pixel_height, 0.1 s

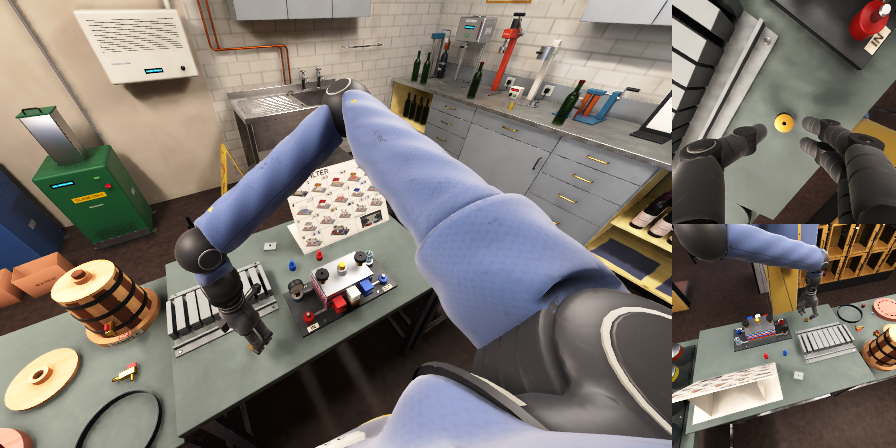R -244 710 304, 1 100 -1, 86 -1 -51, 43, tips 0 -34 176, 15 32 178, -15 32 178. Base. Camera 773, 0 67 74, 100 0 0

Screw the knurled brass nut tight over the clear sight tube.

R249336060500500501501t500500501i500500500m500500500 B500500500
